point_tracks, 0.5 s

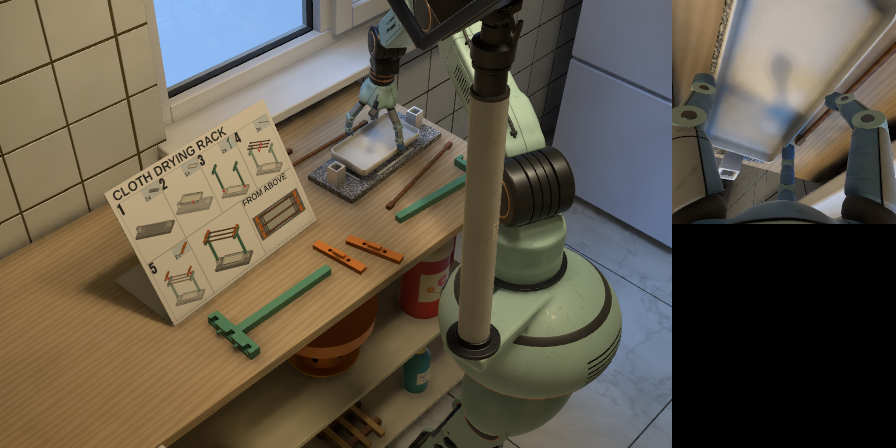R 91 -230 2079, -9 71 70, -75 -51 42, 118, tips 0 -87 145, 45 34 149, -46 34 149. Base. Camera 1289, 0 -74 -67
0: (378.7, 88.6, 1.994)
1: (394.2, 142.2, 2.050)
2: (350.9, 115.8, 2.107)
3: (0.000, -0.087, 0.145)
4: (0.045, 0.034, 0.149)
5: (-0.046, 0.034, 0.149)
base: (0.000, 0.000, 0.000)

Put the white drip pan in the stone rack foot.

0: (380.6, 91.5, 2.001)
1: (393.3, 143.6, 2.059)
2: (354.8, 120.0, 2.110)
3: (0.000, -0.064, 0.151)
4: (0.038, 0.021, 0.149)
5: (-0.038, 0.020, 0.149)
